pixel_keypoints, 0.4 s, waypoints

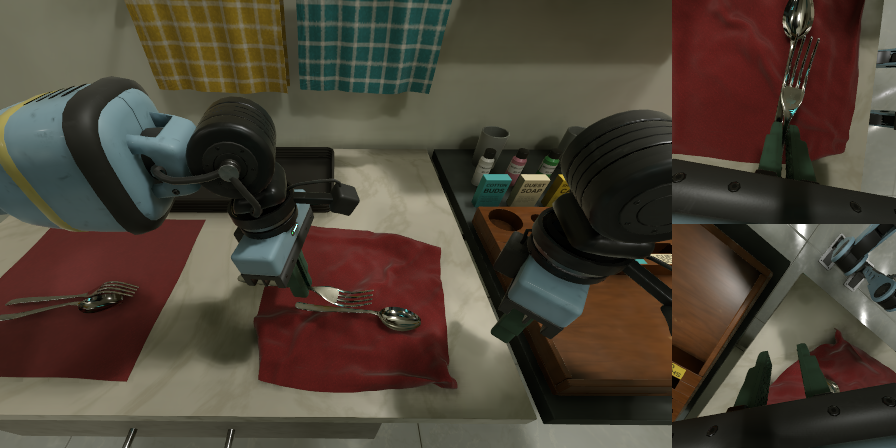R 209 114 347, 1 71 71, -65 54 -54, 30. L -48 82 393, 20 73 66, -22 69 -69, 6. Base. Head 0 45. Camera 1208, 0 -71 -71

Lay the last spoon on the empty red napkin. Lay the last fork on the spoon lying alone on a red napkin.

R726546500 L477513528498612528500594516 B500500500
